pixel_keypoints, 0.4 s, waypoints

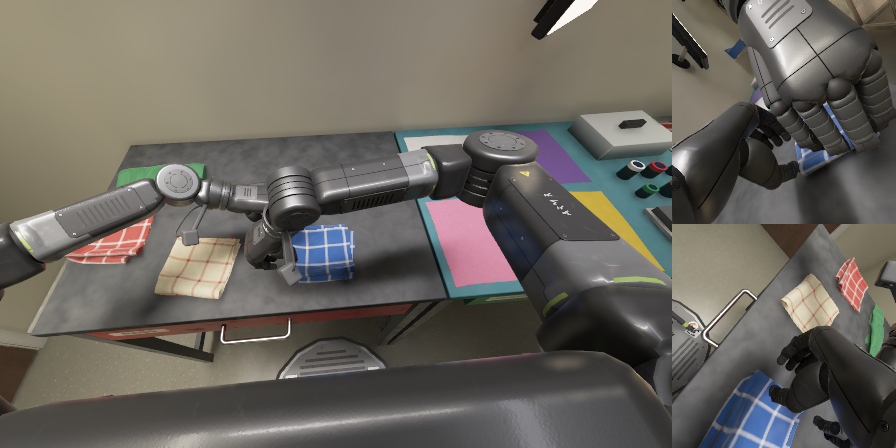R -115 79 538, 23 42 88, -97 20 16, 30, tips 15 24 124, 21 69 125, 4 69 125, -13 69 122, -27 71 109. L -119 -4 591, 36 42 83, -92 27 27, 30, tips 15 -24 124, 21 -69 125, 4 -69 125, -13 -69 122, -28 -71 109. Base. Head -5 56. Camera 1412, 0 -55 -84

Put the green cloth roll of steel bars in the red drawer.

R426513487464546487440549491t500499500i500501500m500501500r500501500l500501500 L414448483432496491460481488t500514500i500485500m500486500r500485500l500486500 B500500500 E501500
